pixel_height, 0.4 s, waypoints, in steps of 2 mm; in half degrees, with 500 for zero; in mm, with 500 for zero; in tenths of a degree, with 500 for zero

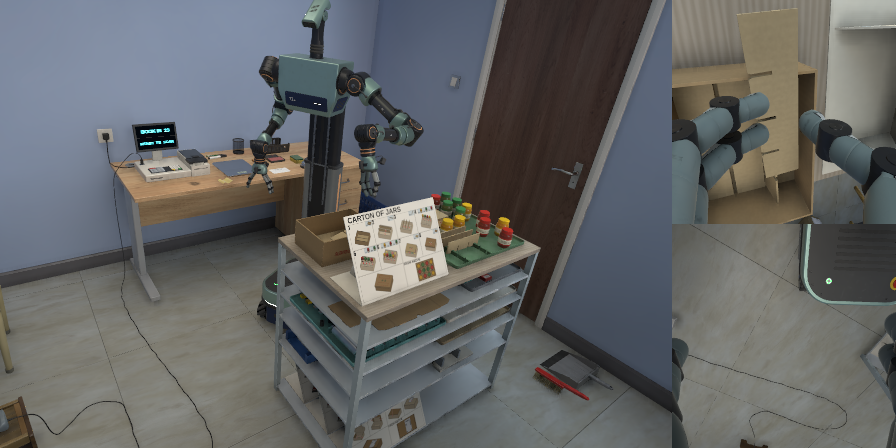R -342 949 2275, 1 100 0, 93 -1 -38, 126, tips 0 -75 146, 12 74 147, -12 74 147. L 200 662 1633, 19 96 -21, 46 -28 -84, 20, tips 0 19 145, 12 -18 147, -12 -18 147. Base. Camera 1751, 4 45 89, 100 -9 0

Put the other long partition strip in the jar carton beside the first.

R259187401i500500500m500500500 L366199522456487476499t500500500i500500499m500500499 B500500500
